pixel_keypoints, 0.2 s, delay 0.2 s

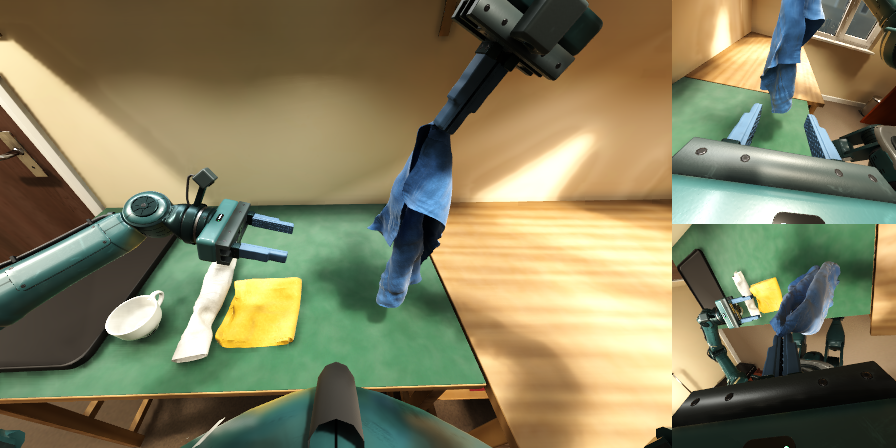R 133 -123 271, -44 69 57, 90 35 26, 2. L -93 30 408, 96 21 17, -1 65 -76, 60. Base. Head 0 40. Camera 1311, 0 -77 -64

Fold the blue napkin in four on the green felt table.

R707150499602335509620352491 L380497492448543487456496489 B500500500
